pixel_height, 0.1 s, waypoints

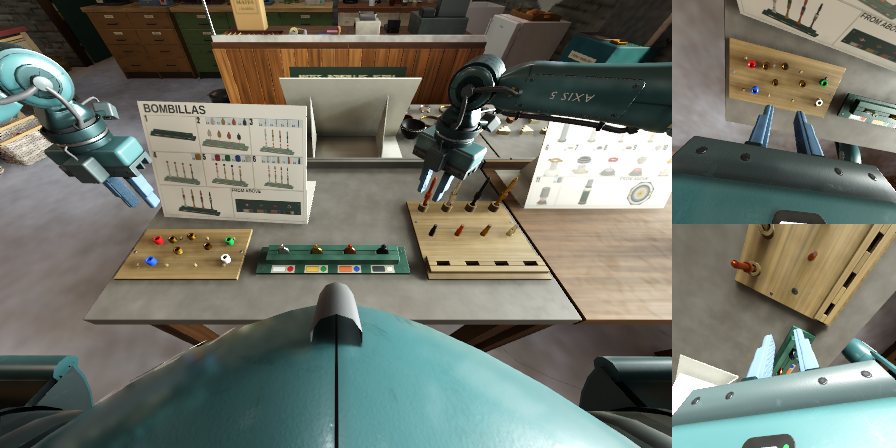R 206 327 370, 0 100 0, 63 0 -77, 28. L -377 302 315, 0 100 0, 100 0 0, 30. Base. Head 0 50. Camera 492, 0 77 64, 100 0 0

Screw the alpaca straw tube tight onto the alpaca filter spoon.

R450176167500466500500 L141199190500500499500 B500500500 E500499
